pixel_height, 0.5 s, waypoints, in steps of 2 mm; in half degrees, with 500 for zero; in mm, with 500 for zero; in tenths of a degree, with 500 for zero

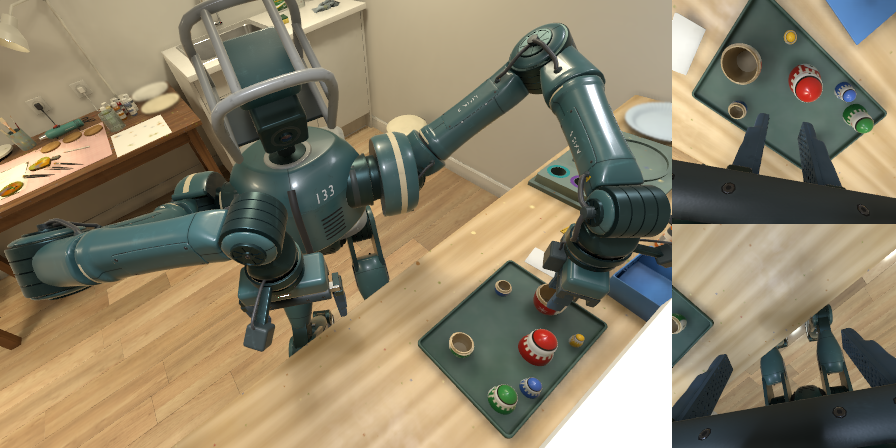R -124 437 207, 0 100 0, -99 0 -12, 110. L 293 530 255, -1 100 1, -45 0 -89, 31. Base. Camera 1485, -12 74 66, 99 17 0

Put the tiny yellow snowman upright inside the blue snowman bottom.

L589330428500430499500 B500500500
